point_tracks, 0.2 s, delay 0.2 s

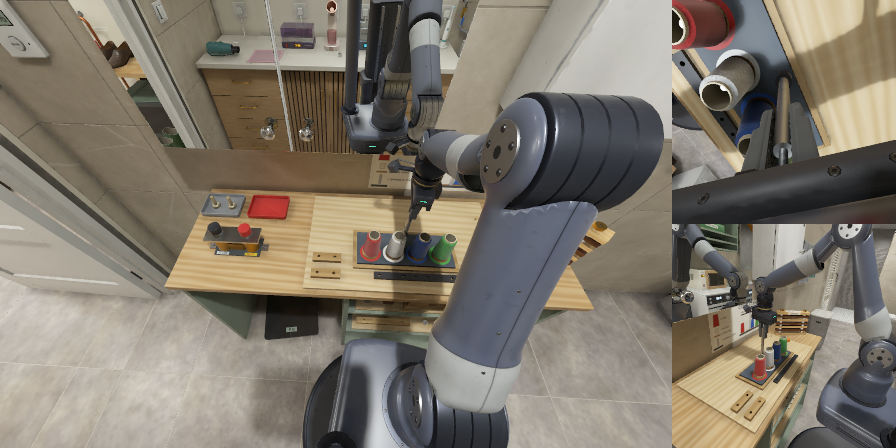R 222 -34 721, 0 60 80, 18 -79 59, 14. Base. Camera 718, 0 -60 -80
0: (423.8, 180.5, 0.625)
1: (412.1, 215.7, 0.711)
2: (412.1, 206.8, 0.731)
base: (0.000, 0.000, 0.000)

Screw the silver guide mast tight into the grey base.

0: (423.9, 180.7, 0.624)
1: (414.9, 217.4, 0.707)
2: (408.8, 205.7, 0.733)
